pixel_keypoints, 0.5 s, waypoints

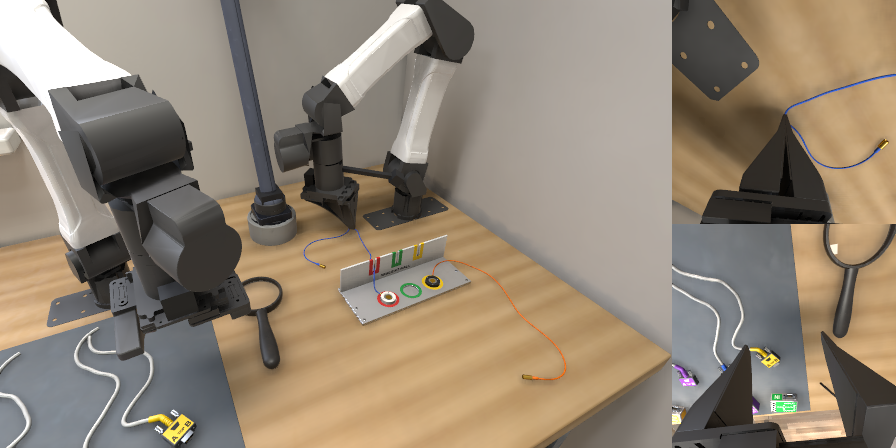R -188 109 462, -1 82 58, 88 -27 39, 75. L 33 1 768, 6 81 58, -38 56 -74, 0. Camera 453, 0 -83 -56

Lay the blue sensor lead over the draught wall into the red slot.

R325513500309649500388608500 L513423500510509486519489515
